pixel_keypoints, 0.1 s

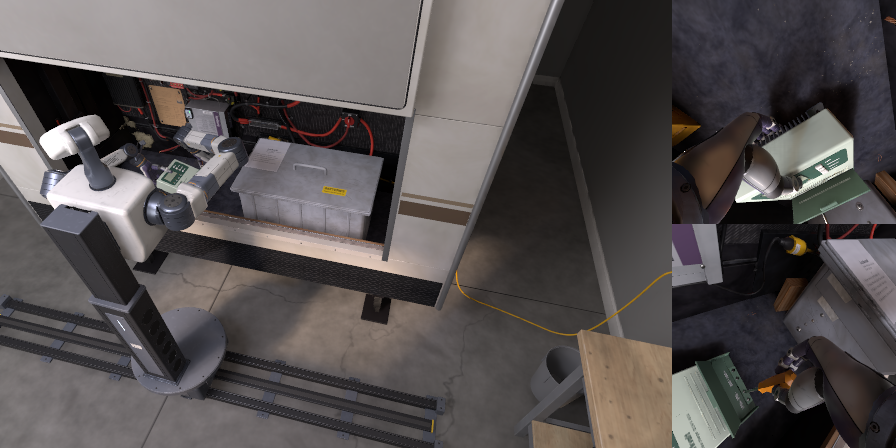R -602 -262 1969, -29 60 74, 93 0 36, 17, tips 15 30 124, 24 60 125, 5 64 125, -10 43 56, -22 42 51. L -838 -238 2128, 94 30 15, 30 -57 -77, 66, tips 15 -7 124, 21 -88 126, 4 -88 125, -12 -88 122, -27 -96 106. Base. Camera 1536, 2 -67 -74

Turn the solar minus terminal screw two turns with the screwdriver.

R372387499369416500373414499t501524491i498490497m500485493r500500500l500500500 L311417499334421502334435496t499460491i500525498m501514498r500505500l500502501 B500500500
